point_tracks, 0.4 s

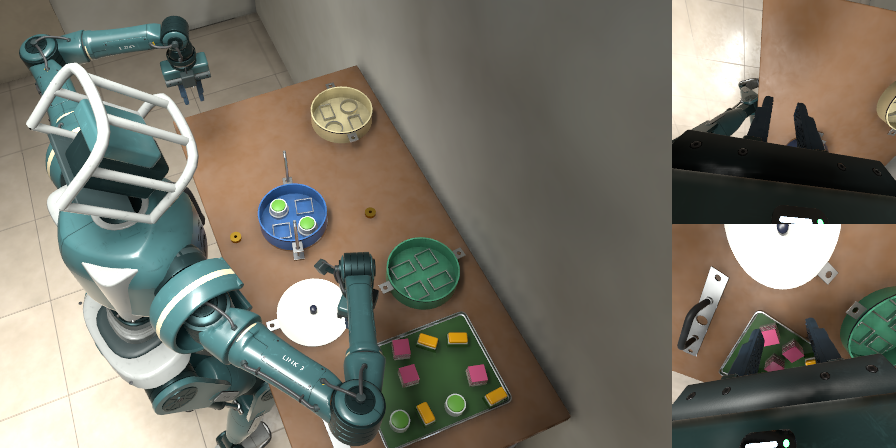R 43 196 1412, 1 53 85, 33 -80 50, 54. L -367 -327 1641, 1 54 84, 95 -27 16, 28. Base. Camera 1435, -1 -53 -85
0: (355.4, 287.5, 1.310)
1: (349.1, 326.4, 1.394)
2: (359.8, 297.2, 1.431)
10: (182.5, 61.2, 1.540)
11: (201.7, 94.0, 1.645)
12: (183.3, 98.5, 1.637)
base: (0.000, 0.000, 0.000)

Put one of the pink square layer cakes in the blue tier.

0: (370.9, 322.0, 1.318)
1: (363.8, 358.7, 1.401)
2: (374.0, 328.9, 1.438)
10: (182.6, 61.2, 1.540)
11: (201.7, 94.0, 1.645)
12: (183.3, 98.5, 1.637)
